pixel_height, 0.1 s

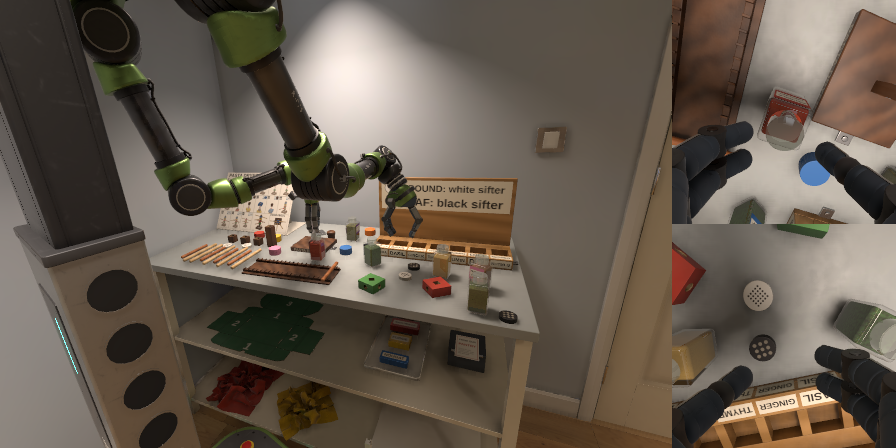R 190 346 933, 0 100 0, -86 0 52, 47, tips 0 -32 145, 12 31 147, -12 31 147. L -96 346 1051, 0 100 0, 14 0 99, 47, tips 0 32 145, 12 -31 146, -12 -31 146. Base. Camera 478, -2 31 95, 100 6 0

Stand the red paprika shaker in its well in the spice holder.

R401231133500500500499t500500500i500500500m500500500 L315230112500500501501t500500500i500501500m500501500 B500500500
